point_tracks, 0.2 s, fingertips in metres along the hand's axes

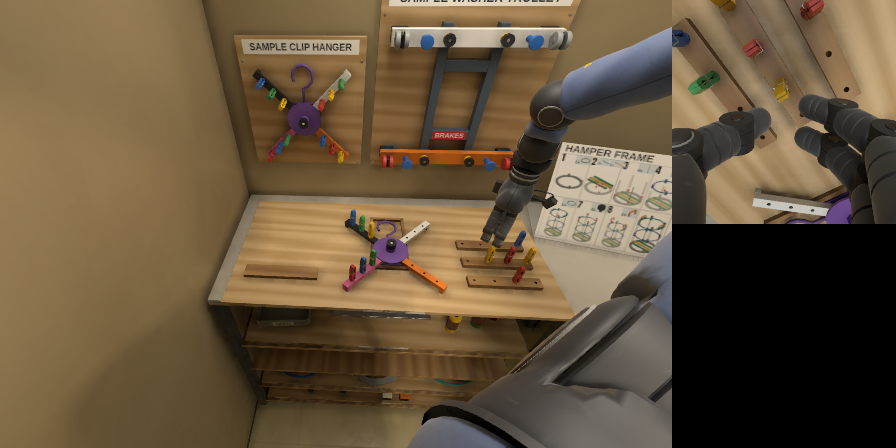R 431 27 846, -1 75 66, -63 51 -58, 21, tips 0 -22 176, 15 21 178, -15 21 178. Base. Head -32 41. Camera 1544, -1 -74 -67
0: (511.9, 197.5, 0.767)
1: (497.3, 229.2, 0.858)
2: (492.2, 237.3, 0.834)
3 thumb: (0.000, -0.022, 0.176)
4 index: (0.015, 0.021, 0.178)
5 middle: (-0.015, 0.021, 0.178)
base: (0.000, 0.000, 0.000)
head: (-0.562, 0.720)

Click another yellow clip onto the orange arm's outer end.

0: (511.9, 200.7, 0.774)
1: (497.7, 231.7, 0.865)
2: (492.6, 239.7, 0.842)
3 thumb: (0.000, -0.023, 0.176)
5 middle: (-0.015, 0.021, 0.179)
